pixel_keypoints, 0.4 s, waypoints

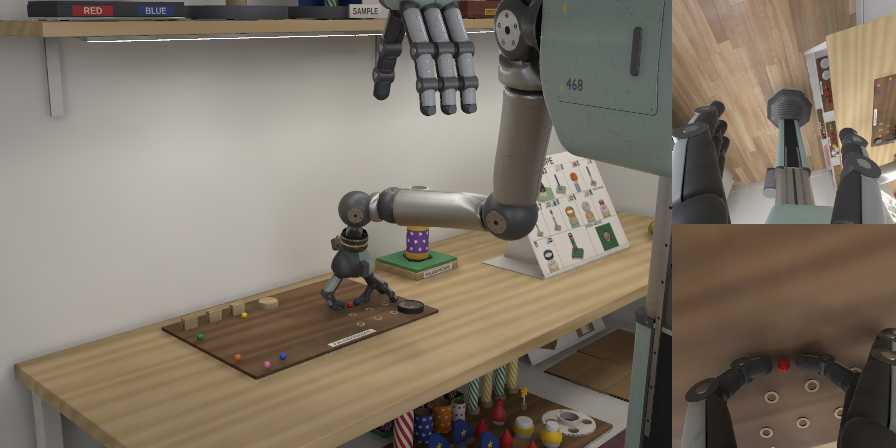R 28 182 1789, -6 91 40, 87 -15 47, 23, tips 0 -21 128, 23 101 131, 0 20 130, -23 102 129. L 82 -140 867, 0 97 25, -39 -23 89, 126, tips 0 76 145, 23 -74 147, 0 -74 147, -23 -74 147. Base. Camera 634, 0 -97 -25

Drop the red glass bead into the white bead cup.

R517551500506627501519622498t500504501i500502498m500495500r500500500 L578134500 B500500500
